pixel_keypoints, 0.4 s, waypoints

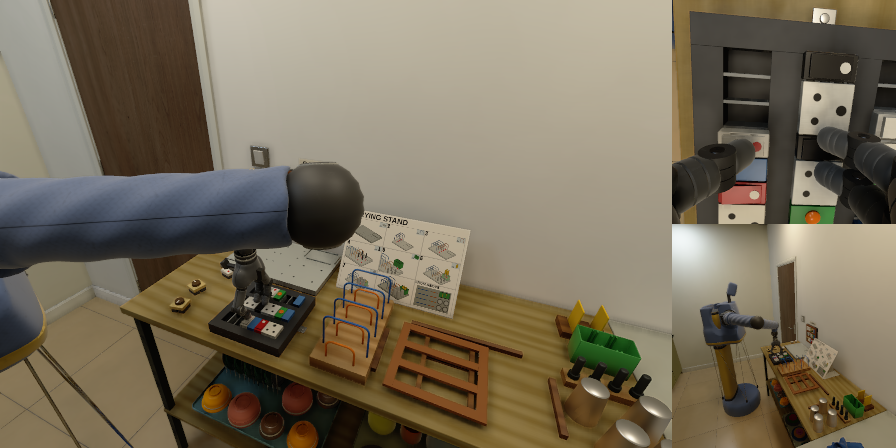R -250 250 970, -1 87 49, 37 -46 81, 49, tips 0 -35 175, 15 36 178, -15 37 178. Base. Camera 738, 2 -89 -45

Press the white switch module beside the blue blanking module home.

R408556501407616498419591507t500494503i500500500m500501500 B500500500
